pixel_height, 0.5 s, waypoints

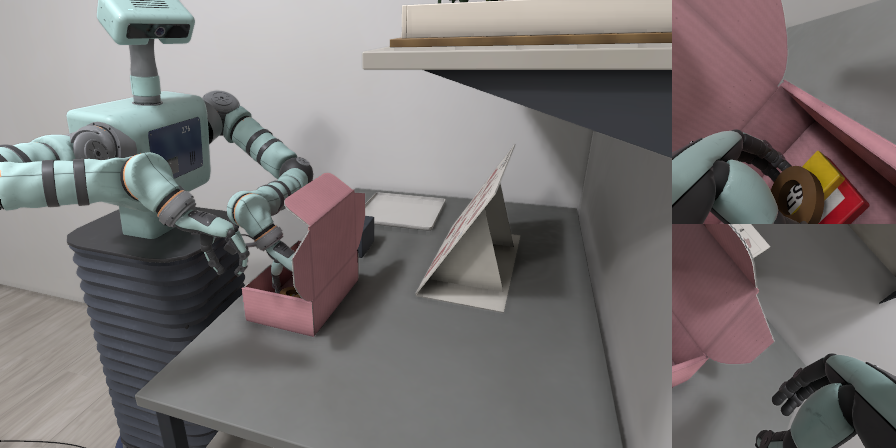R -194 377 722, 17 98 -4, 95 -17 -25, 26, tips 13 20 104, 18 59 106, 4 58 106. L -113 537 899, 0 100 0, -92 0 40, 50, tips 12 -6 104, 18 -69 105, 3 -69 105. Base. Camera 578, -1 39 92, 100 3 0

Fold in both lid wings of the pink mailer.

R229266201500500500499t500499501 L291292042500499500517t500507500i500490500m500490500 B500501500
